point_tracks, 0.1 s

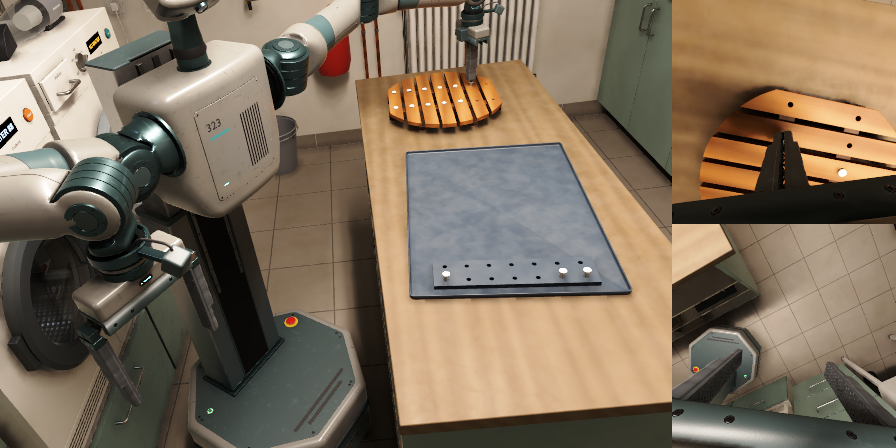R -220 177 720, 12 79 61, -56 56 -62, 128. L 435 -479 1731, 12 79 60, 31 54 -78, 3. Base. Camera 791, -12 -79 -60
0: (140.7, 291.5, 0.647)
1: (209.6, 318.1, 0.765)
2: (127.3, 396.7, 0.674)
10: (470.8, 37.5, 1.659)
11: (471.5, 75.8, 1.722)
12: (467.9, 73.5, 1.740)
base: (0.000, 0.000, 0.000)

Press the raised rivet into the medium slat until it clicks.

0: (140.6, 291.4, 0.647)
1: (209.6, 318.0, 0.765)
2: (127.3, 396.6, 0.674)
10: (470.8, 40.5, 1.664)
11: (471.8, 78.7, 1.725)
12: (467.7, 76.0, 1.746)
